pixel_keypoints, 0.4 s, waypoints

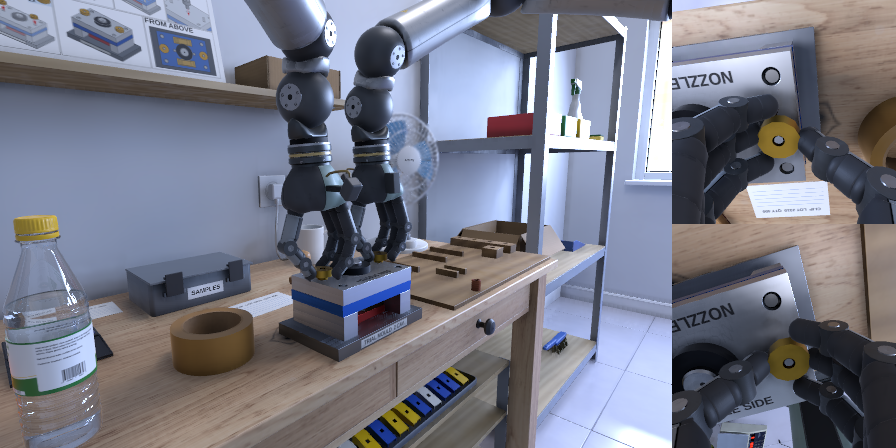R 69 46 647, 7 98 18, 83 -16 53, 22, tips 0 -18 144, 23 13 145, 0 23 147, -23 13 145. L -23 62 556, 8 98 19, -84 17 -52, 22, tips 0 18 143, 23 -13 145, 0 -23 147, -23 -13 145. Base. Camera 1017, -2 -99 -15

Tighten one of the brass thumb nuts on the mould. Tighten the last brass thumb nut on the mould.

R535433514532539529547539480t500521490i500491497m500479494r500492497 L477438516476561533493562477t500479490i500509497m500521494r500509497 B500500500
